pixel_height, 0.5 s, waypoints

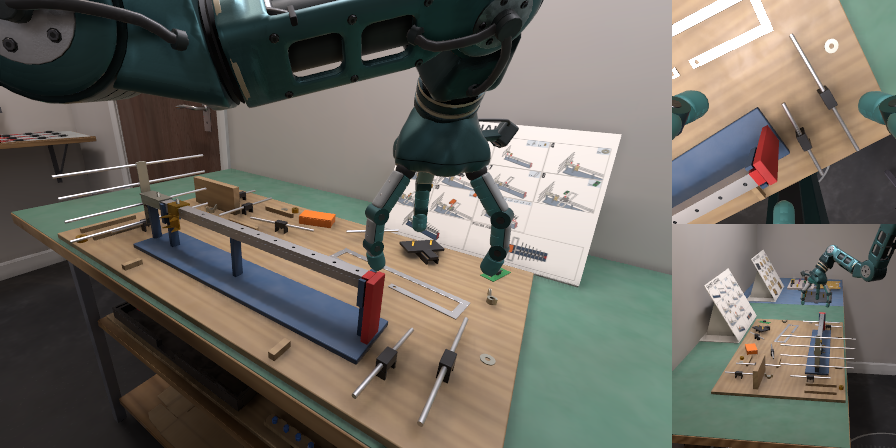R 115 161 343, 6 100 2, -10 3 -99, 118, tips 0 -68 153, 58 34 153, -58 33 153. Base. Camera 315, 2 38 93, 100 -5 0

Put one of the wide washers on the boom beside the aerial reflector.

R442245155495421499464t500513500i481489500m519489500 B501500500
